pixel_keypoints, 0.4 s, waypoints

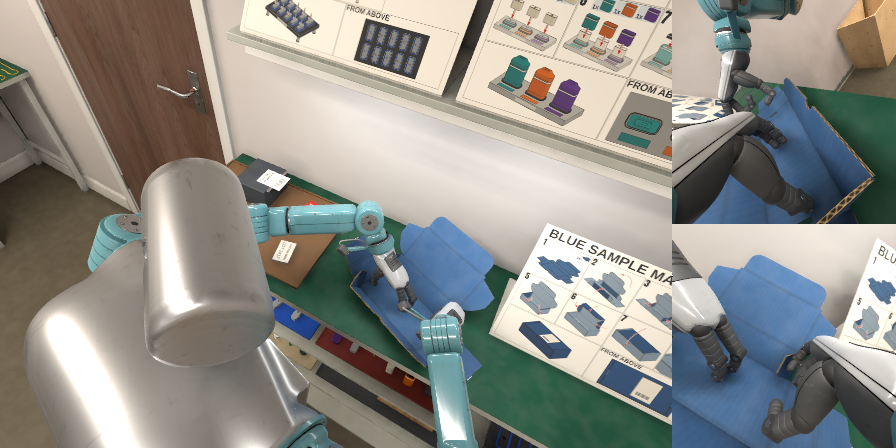R 231 238 971, -20 44 87, 80 -43 41, 30, tips 16 16 107, 16 78 107, 6 43 74. L 135 179 1041, -2 66 75, -69 -55 47, 81, tips 15 3 124, 21 -92 125, 3 -95 125. Base. Camera 1741, 3 -66 -75

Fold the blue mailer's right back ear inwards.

R625690445596708460619696450t500500500i500501500m500500500 L556567511537592506563623514t500494501i500499501m501502501 B500500500
